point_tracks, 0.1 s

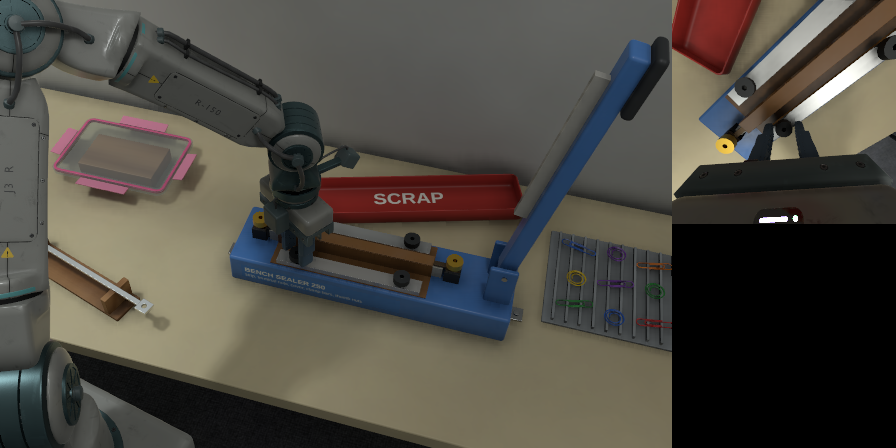R -58 38 1120, -2 66 75, 64 59 -50, 30. Base. Camera 951, 2 -66 -75
0: (294.6, 192.5, 1.030)
1: (286.1, 238.4, 1.133)
2: (306.7, 258.7, 1.108)
base: (0.000, 0.000, 0.000)

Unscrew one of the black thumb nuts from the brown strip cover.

0: (294.3, 194.7, 1.034)
1: (285.9, 240.2, 1.136)
2: (306.4, 260.4, 1.111)
base: (0.000, 0.000, 0.001)
